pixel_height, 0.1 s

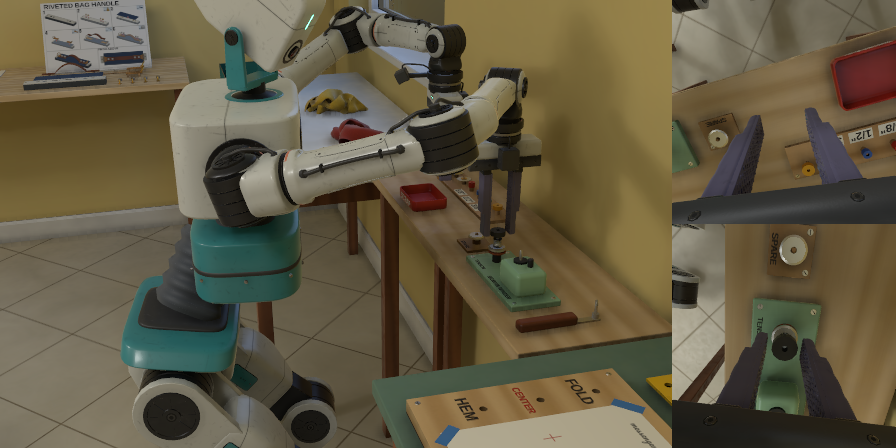R 276 568 1339, 0 100 0, 99 0 16, 36. L 202 526 1546, 0 100 0, -7 0 100, 46. Base. Camera 648, -1 38 92, 100 3 0

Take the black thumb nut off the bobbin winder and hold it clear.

R497226080500559500500 L442169122 B500500500
